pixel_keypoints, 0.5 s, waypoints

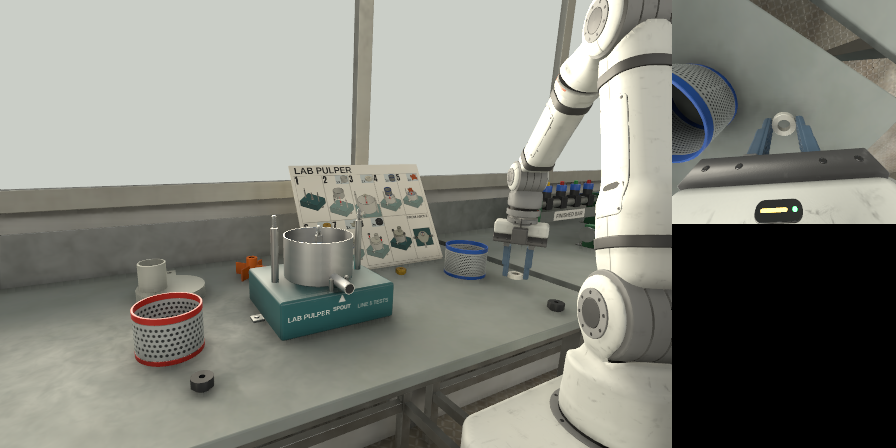R 424 113 906, -2 98 21, 88 12 -47, 33. Camera 332, 2 -98 -21

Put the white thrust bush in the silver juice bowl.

R634443401617525395640528411
